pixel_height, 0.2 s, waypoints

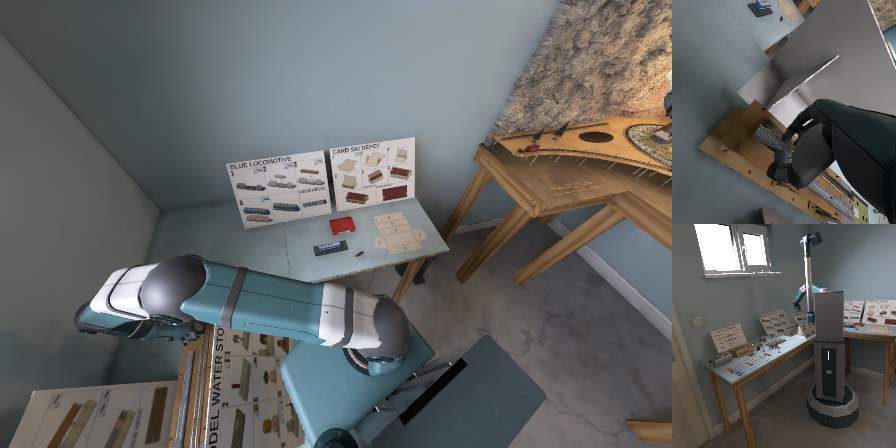R -440 745 161, -9 98 -15, 98 11 14, 10, tips 17 28 106, 18 61 108, 7 44 67. Base. Camera 858, 0 78 62, 100 0 0

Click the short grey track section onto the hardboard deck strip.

R190337101494493492496t500502499i501496499m500500500 B500500500
